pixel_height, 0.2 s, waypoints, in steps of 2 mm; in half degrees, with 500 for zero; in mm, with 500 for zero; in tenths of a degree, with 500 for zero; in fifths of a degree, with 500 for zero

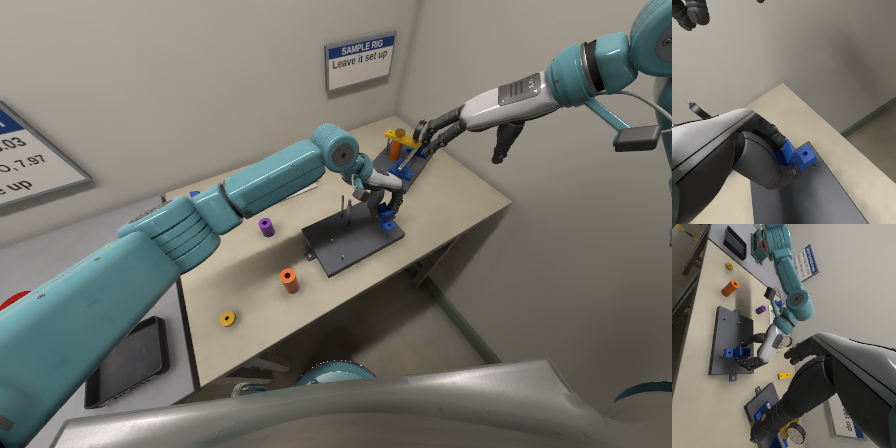R 219 247 326, 7 95 30, -97 0 24, 96, tips 15 -12 123, 21 106 124, 4 106 125. L 116 427 329, 11 97 -21, -87 -1 -49, 19, tips 15 -28 124, 20 -62 125, 4 -62 125. Base. Head -6 55. Camera 1309, 0 82 58, 100 0 0

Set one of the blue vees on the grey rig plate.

R461152531 L382216437500500499485t501483495i500512496m501506498 B500500500
